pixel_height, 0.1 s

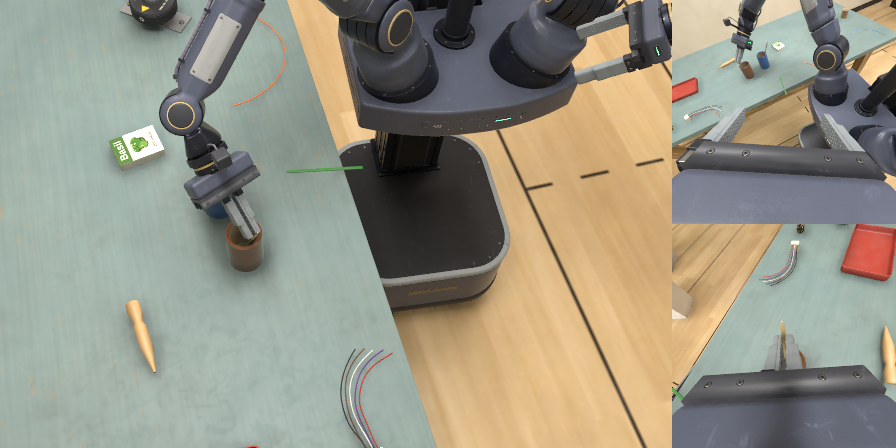R -94 1148 649, 47 68 -56, -77 0 -64, 5. L 427 908 842, -80 59 8, 23 20 95, 110. Camera 1279, 4 87 50, 100 -4 0

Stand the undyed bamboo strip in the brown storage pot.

R249228131500500500521 L584052371500500500500
